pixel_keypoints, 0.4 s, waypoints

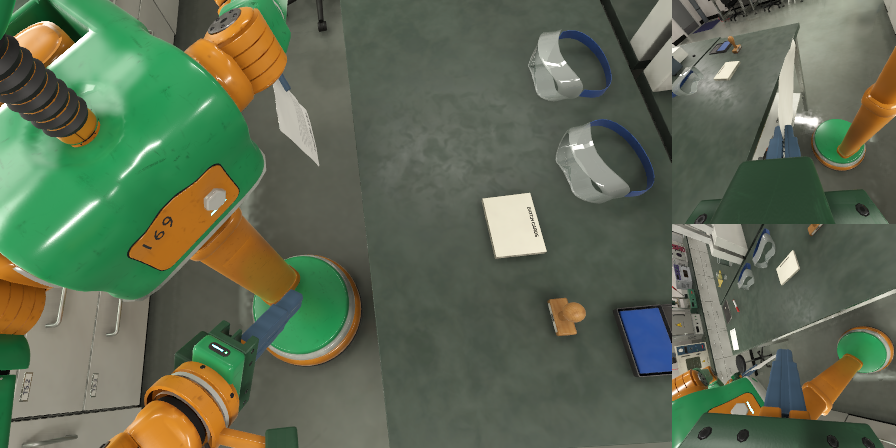R -51 89 449, 40 -37 84, -21 85 48, 0. L -106 -274 801, 50 81 31, -87 47 16, 2. Camera 1610, -13 -35 -93

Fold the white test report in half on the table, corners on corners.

R384727489454604489452629494 L412206495442296495449289496
